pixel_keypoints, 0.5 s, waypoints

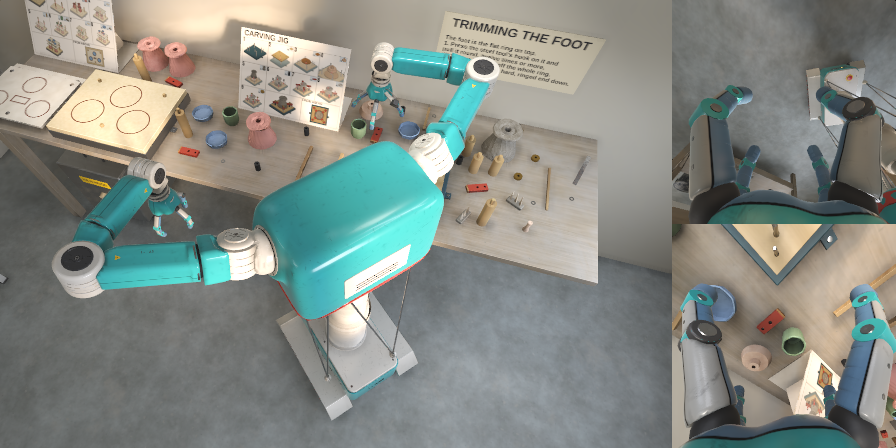R 142 -389 1492, 0 52 86, -96 -24 14, 126, tips 0 -84 116, 84 0 116, 0 83 117, -84 0 117. L -469 -15 1261, 0 52 85, 40 -78 48, 90, tips 0 52 123, 51 0 123, 0 -52 123, -52 0 123. Base. Camera 1256, 0 -52 -86

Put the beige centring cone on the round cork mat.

R544289498562336498521324498t500499500i500500500m500500500r501500500 L324456498350468500326516497t500500500i499500500m500501500r500500500 B524500502
